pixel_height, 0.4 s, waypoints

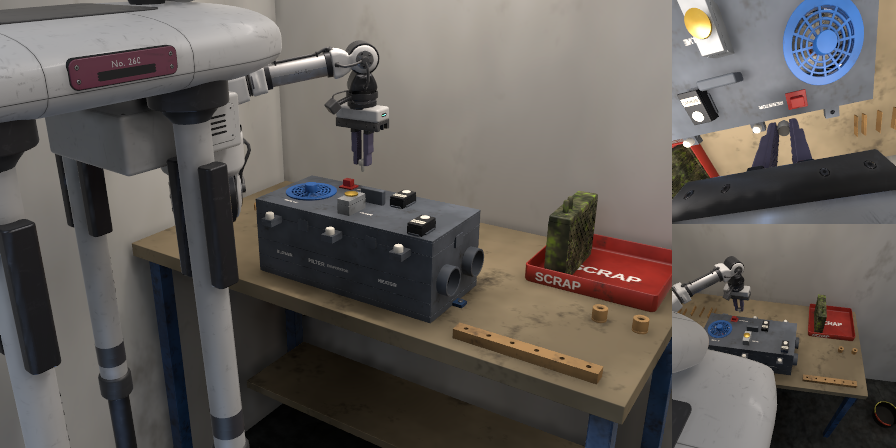R 49 446 1526, 0 100 0, -81 0 59, 16. Base. Camera 670, -1 37 93, 100 2 0

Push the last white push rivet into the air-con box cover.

R340164192500500500484 B500500500
